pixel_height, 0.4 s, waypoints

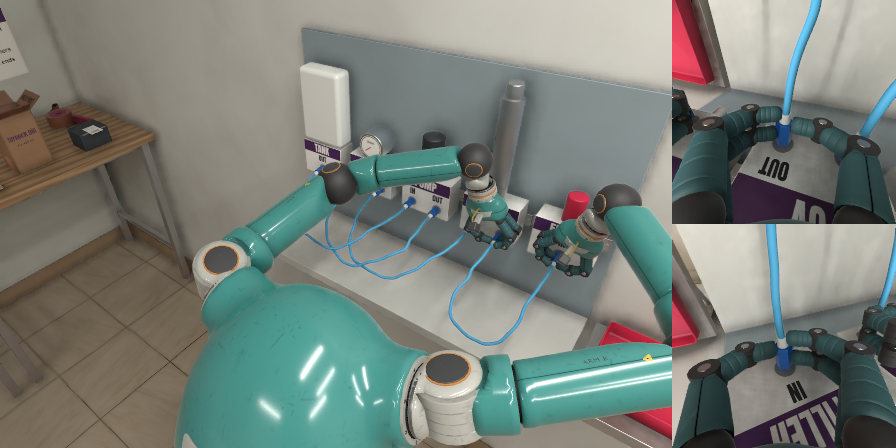R 433 711 764, -14 92 37, -74 -34 58, 9, tips 0 -15 130, 12 9 131, -12 13 131. L 333 716 843, 32 95 0, -76 26 60, 9, tips 0 15 130, 12 -9 131, -12 -13 131. Base. Camera 902, -3 60 80, 100 5 0

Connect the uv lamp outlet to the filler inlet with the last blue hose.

R554259190502499499491t500517489i500486492m500485492 L497239186502501499491t500482488i500515491m500516491 B500500500
